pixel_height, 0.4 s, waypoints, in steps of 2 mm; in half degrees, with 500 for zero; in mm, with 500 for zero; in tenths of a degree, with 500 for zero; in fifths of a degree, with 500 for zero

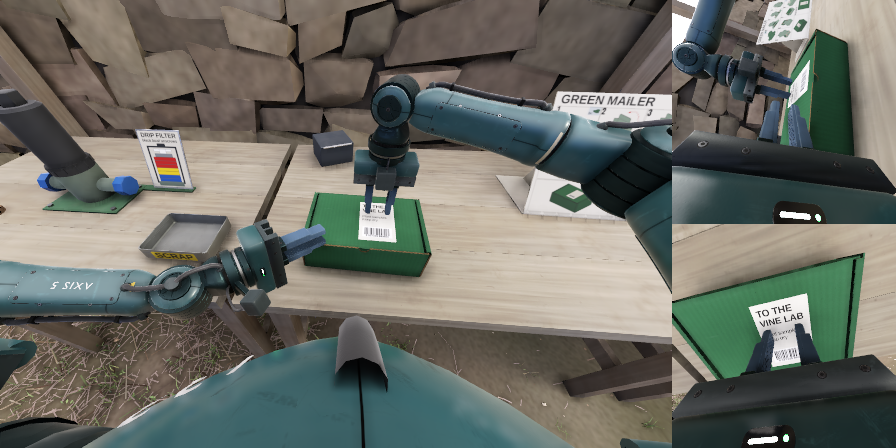R 90 319 364, 1 100 0, 99 -1 -10, 31. L -33 296 261, 83 7 55, -1 99 -10, 14. Base. Head 4 45. Camera 1206, 0 71 70, 100 0 0

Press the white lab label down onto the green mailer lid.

R376218432500500500500 L275230458503500499500 B500500500
